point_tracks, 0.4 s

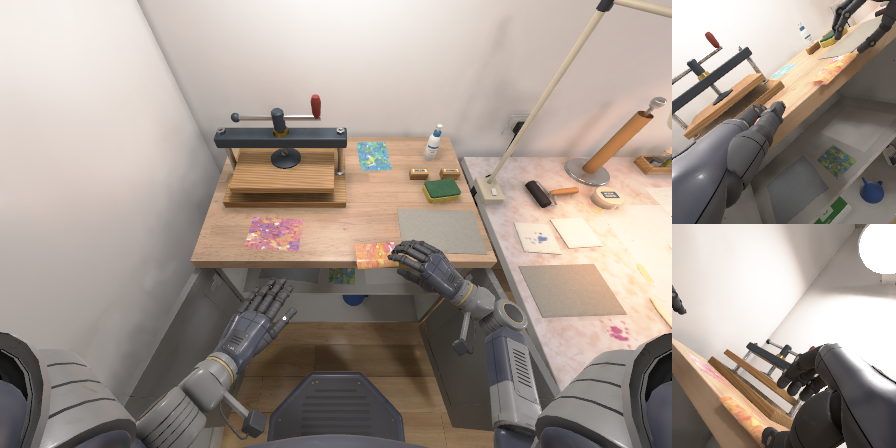R 148 96 638, -67 -16 72, -42 -72 -56, 43, tips 15 18 124, 21 77 126, 4 76 125, -13 77 122, -28 79 109. L -133 231 577, 20 29 93, -30 93 -23, 30, tips 55 -103 75, 27 -143 97, 4 -154 102, -18 -145 98, -40 -122 86. Camera 1463, 0 -58 -81
0: (446.5, 279.1, 0.551)
1: (401.1, 271.6, 0.655)
2: (393.3, 254.7, 0.620)
3: (0.015, 0.018, 0.124)
4: (0.021, 0.077, 0.126)
5: (0.004, 0.076, 0.125)
6: (-0.013, 0.077, 0.122)
7: (-0.028, 0.079, 0.109)
10: (244.0, 335.7, 0.465)
11: (268.9, 342.2, 0.571)
12: (277.1, 318.6, 0.582)
13: (0.055, -0.103, 0.075)
14: (0.027, -0.143, 0.097)
15: (0.004, -0.154, 0.102)
16: (-0.018, -0.145, 0.098)
17: (-0.040, -0.122, 0.086)

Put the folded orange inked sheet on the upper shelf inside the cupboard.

0: (438.3, 308.3, 0.568)
1: (393.0, 286.3, 0.664)
2: (391.5, 270.8, 0.621)
10: (244.2, 335.5, 0.465)
11: (268.8, 342.0, 0.572)
12: (277.0, 318.5, 0.583)
17: (-0.040, -0.124, 0.084)
